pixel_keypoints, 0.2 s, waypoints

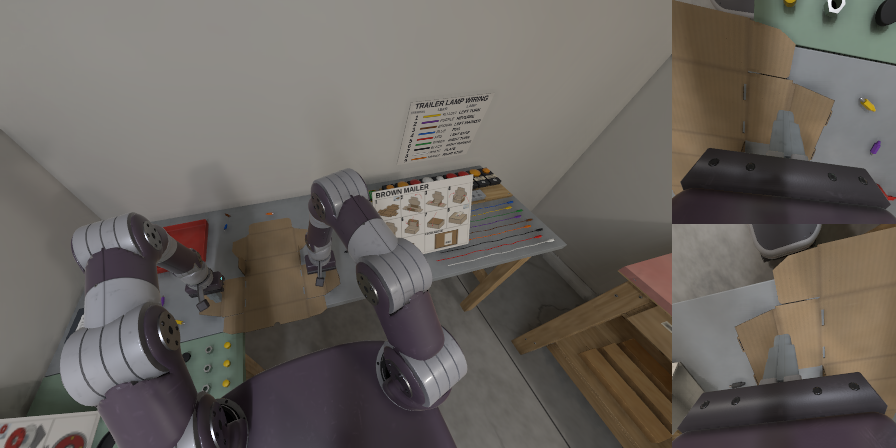R -52 188 857, -1 64 76, -97 17 -15, 0. L -400 247 806, 0 64 77, -97 17 -15, 0. Base. Camera 845, 0 -65 -76

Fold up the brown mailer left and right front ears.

R491570475494595477489596477 L361609465372634467382630469 B500500500
